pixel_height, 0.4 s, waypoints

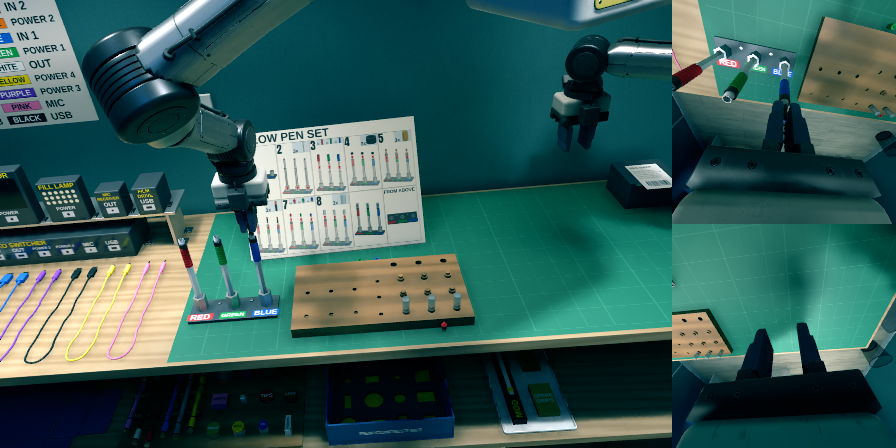R 448 521 1004, 0 100 0, 100 0 9, 32. L -222 552 843, 0 100 0, 100 0 1, 7. Base. Camera 770, -5 56 83, 100 9 0

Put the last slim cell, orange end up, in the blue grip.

R573141249 L249226207500499500498 B500500500
